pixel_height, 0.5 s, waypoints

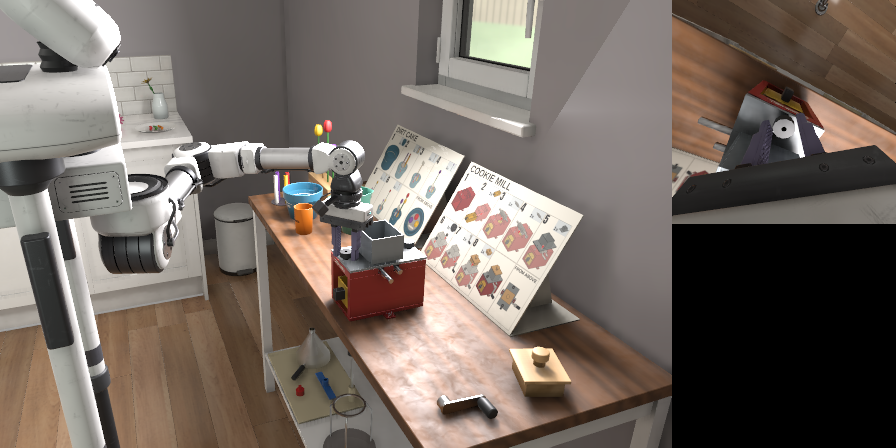R 18 570 1190, -1 100 0, -87 -1 49, 35. Base. Camera 716, 0 39 92, 100 1 0

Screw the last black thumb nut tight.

R345251147501379500500 B500500500
